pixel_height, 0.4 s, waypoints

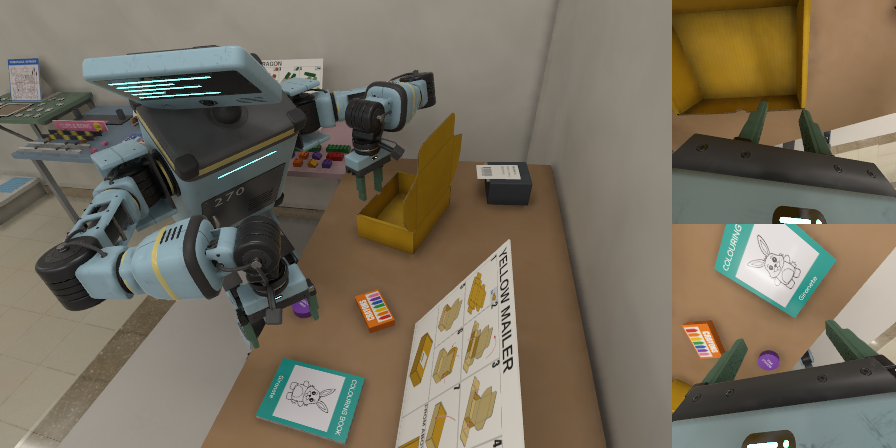R -167 600 469, 0 100 1, -90 1 -44, 110. L 22 583 869, 0 100 0, -77 0 -64, 45. Base. Camera 720, -7 62 78, 99 12 0

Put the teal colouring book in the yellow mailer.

R303375070498530500500 L369190136500500500500 B500500500
